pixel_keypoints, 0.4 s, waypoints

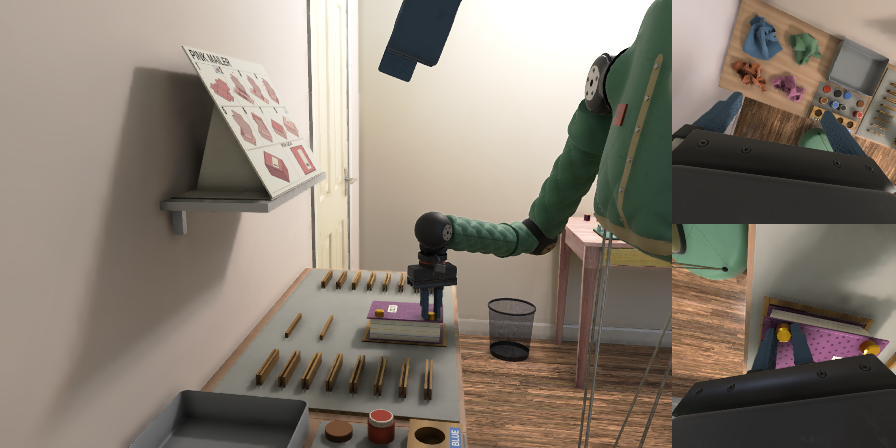R 232 218 1325, 1 98 21, -97 6 -24, 20. L 37 -90 274, -35 91 21, 5 -20 98, 110. Base. Camera 573, -1 -98 -21

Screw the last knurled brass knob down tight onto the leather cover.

R594561499604630501584632498 L669058496563251500585205500 B500500500
